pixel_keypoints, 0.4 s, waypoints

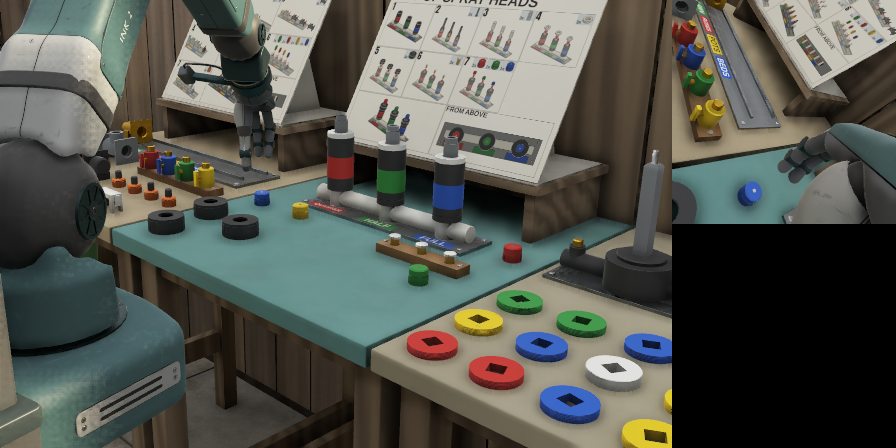R -133 -112 1333, -1 95 32, 21 -31 93, 77, tips 15 1 125, 23 93 126, 7 92 125. Base. Camera 413, 1 -95 -32

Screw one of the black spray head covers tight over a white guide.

R375333500370453498386429502t500500500i500500500m500500500 B500500500
